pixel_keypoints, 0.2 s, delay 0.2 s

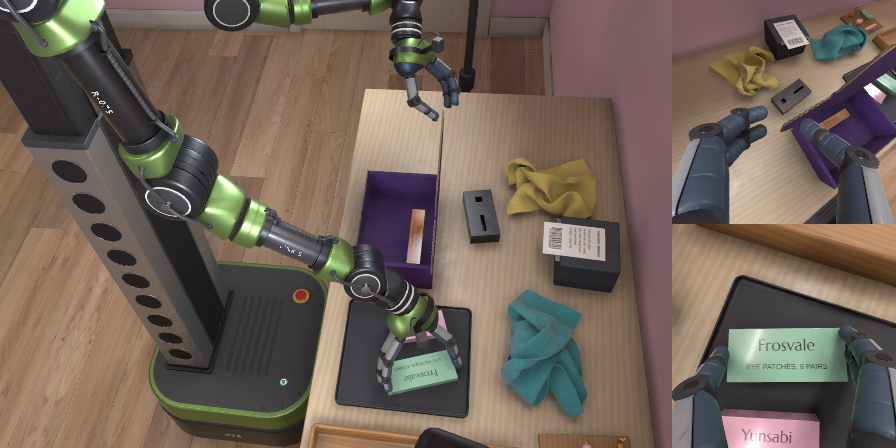R 155 267 1229, 18 91 39, -96 24 -12, 122, tips 0 -70 146, 12 67 148, -12 73 146. L 211 -236 1352, 53 81 25, -68 59 -44, 36, tips 0 27 145, 12 -26 147, -12 -26 147. Base. Camera 1175, -9 -59 -80

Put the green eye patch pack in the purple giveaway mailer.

R571617480613687482548718480t500511502i500495501m500486504 L573246500594335499613312501t500500500i500500500m500500500 B500500500
